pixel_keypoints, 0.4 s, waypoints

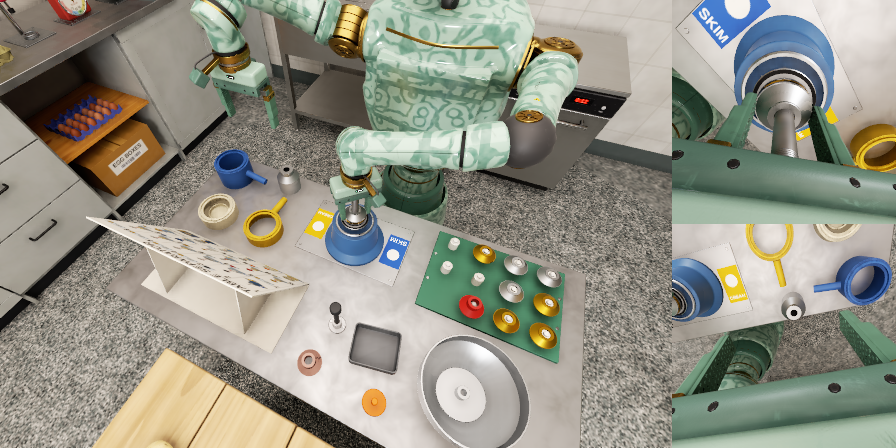R -193 -248 708, 5 56 82, -90 -33 28, 110. L 48 -32 780, 4 57 82, -96 26 -14, 55. Base. Camera 758, -4 -57 -82

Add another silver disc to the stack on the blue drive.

R399261500 L519430500500486498535472502
